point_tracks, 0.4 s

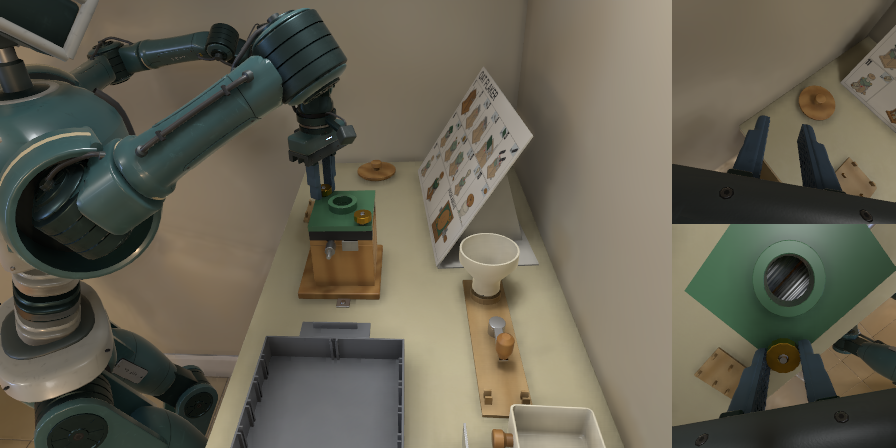R -25 -67 991, 6 84 53, -63 45 -63, 29. L -106 -315 1263, 65 35 68, 55 40 -73, 29. Base. Camera 618, -8 -85 -52
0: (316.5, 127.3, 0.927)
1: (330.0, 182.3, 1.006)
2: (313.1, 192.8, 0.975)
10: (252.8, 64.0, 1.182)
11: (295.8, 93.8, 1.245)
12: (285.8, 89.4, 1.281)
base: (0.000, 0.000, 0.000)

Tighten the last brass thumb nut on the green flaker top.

0: (316.4, 126.7, 0.927)
1: (326.7, 185.1, 0.995)
2: (317.1, 188.1, 0.988)
10: (252.8, 64.0, 1.182)
11: (295.8, 93.7, 1.245)
12: (285.8, 89.3, 1.281)
